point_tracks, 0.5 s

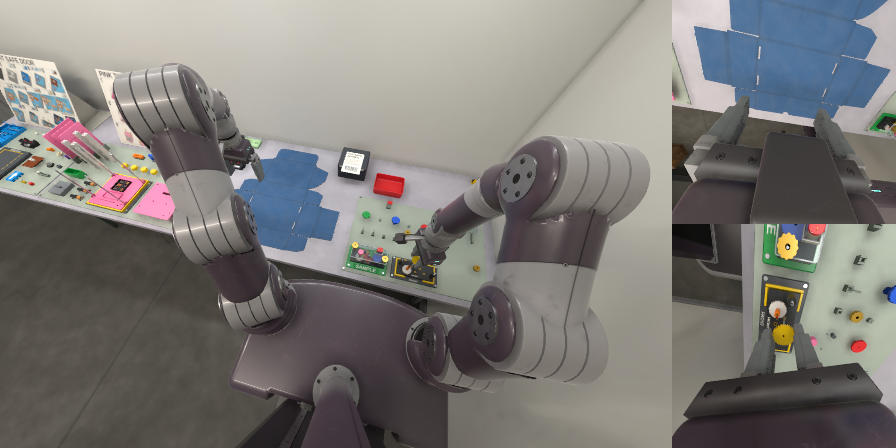R 256 111 700, 0 51 86, -10 -86 50, 29. L -288 -162 715, 0 50 87, 97 21 -12, 94. Base. Camera 753, 0 -50 -87
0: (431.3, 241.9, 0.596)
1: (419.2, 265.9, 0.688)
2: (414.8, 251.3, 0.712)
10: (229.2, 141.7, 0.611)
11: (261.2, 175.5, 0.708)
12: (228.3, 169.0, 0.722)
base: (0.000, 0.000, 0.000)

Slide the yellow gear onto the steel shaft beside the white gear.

0: (429.7, 243.7, 0.607)
1: (416.7, 262.8, 0.706)
2: (414.9, 256.8, 0.716)
10: (229.2, 141.7, 0.611)
11: (261.3, 175.5, 0.708)
12: (228.4, 169.0, 0.722)
base: (0.000, 0.000, 0.001)
